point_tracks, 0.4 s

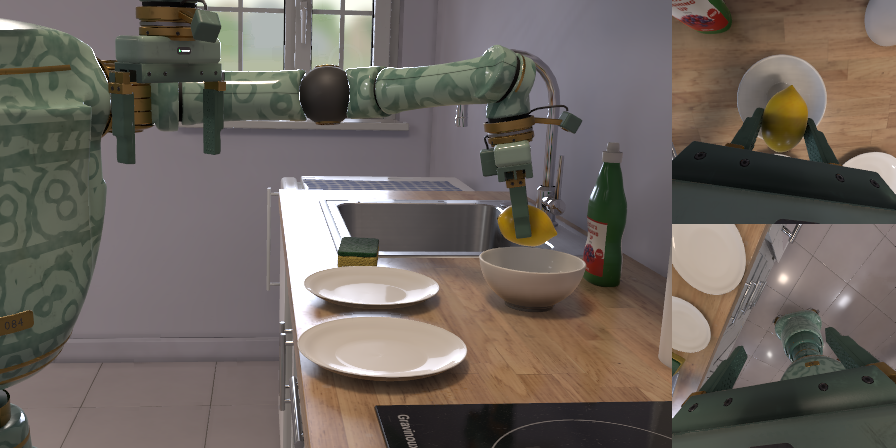R -184 -85 932, -3 98 21, -64 15 -75, 110. L 266 1 1191, 17 97 17, -21 21 -96, 55. Camera 367, 2 -98 -21
0: (168.3, 36.4, 0.906)
1: (213.9, 142.4, 0.981)
2: (121.5, 151.6, 0.883)
10: (510.5, 140.2, 1.170)
11: (521.9, 229.0, 1.155)
12: (521.5, 218.1, 1.227)

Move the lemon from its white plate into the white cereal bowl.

0: (167.9, 36.3, 0.906)
1: (213.6, 142.3, 0.981)
2: (121.1, 151.5, 0.883)
10: (510.5, 145.7, 1.172)
11: (522.3, 234.2, 1.159)
12: (521.9, 223.2, 1.228)
